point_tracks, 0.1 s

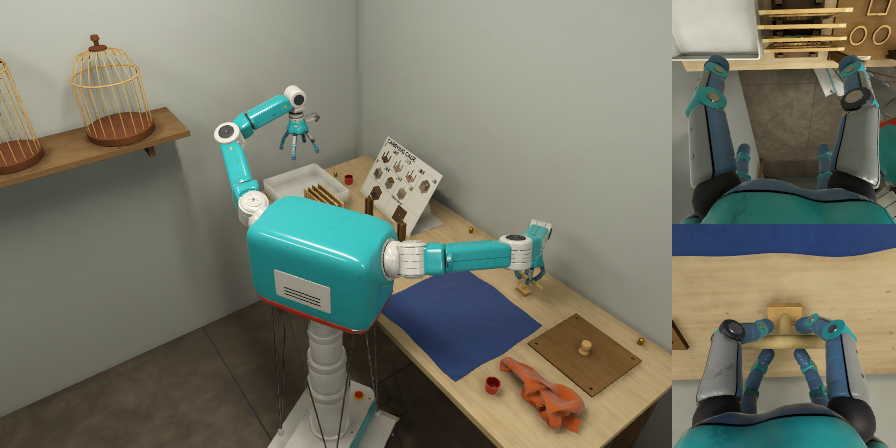R 703 195 1873, 3 80 59, 24 -58 78, 35, tips 0 -24 124, 25 0 123, 0 25 123, -25 0 123. L -146 -298 2011, 2 81 59, 97 11 -19, 126, tips 0 73 123, 73 0 123, 0 -73 123, -73 0 123. Base. Camera 1353, -2 -81 -59
0: (533.0, 251.0, 1.802)
1: (526.7, 281.2, 1.852)
2: (526.0, 271.2, 1.895)
3: (0.000, -0.024, 0.124)
4: (0.025, 0.000, 0.123)
5: (0.000, 0.025, 0.123)
6: (-0.025, 0.000, 0.123)
10: (296.0, 119.3, 1.940)
11: (316.0, 149.0, 1.997)
12: (280.4, 145.9, 2.025)
13: (0.000, 0.073, 0.123)
14: (0.073, 0.000, 0.123)
15: (0.000, -0.073, 0.123)
16: (-0.073, 0.000, 0.123)
base: (0.000, 0.000, 0.000)

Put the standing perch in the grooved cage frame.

0: (533.0, 251.0, 1.802)
1: (526.7, 280.3, 1.855)
2: (526.1, 272.0, 1.891)
3: (0.000, -0.018, 0.124)
4: (0.020, 0.000, 0.123)
5: (0.000, 0.021, 0.123)
6: (-0.020, 0.000, 0.123)
